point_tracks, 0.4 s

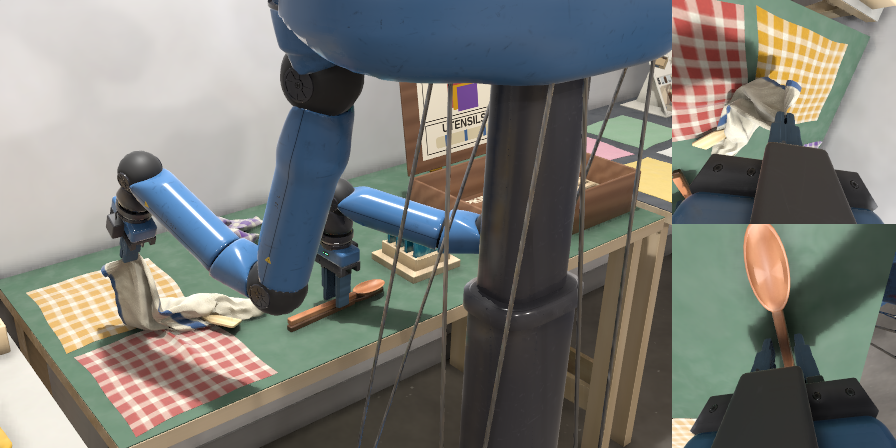R 0 148 1682, 0 90 44, 63 34 -70, 30. L -395 56 1568, -27 65 72, -52 -72 46, 2. Base. Camera 1678, -1 -91 -42
0: (335.0, 243.2, 1.630)
1: (327.5, 290.6, 1.699)
2: (342.8, 300.3, 1.664)
10: (133.7, 211.1, 1.482)
11: (125.7, 248.2, 1.573)
12: (130.3, 256.7, 1.562)
base: (0.000, 0.000, 0.000)

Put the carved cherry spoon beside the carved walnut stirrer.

0: (334.7, 230.1, 1.618)
1: (327.1, 278.3, 1.687)
2: (342.6, 287.9, 1.652)
10: (133.7, 211.2, 1.482)
11: (125.5, 248.0, 1.573)
12: (130.5, 256.9, 1.562)
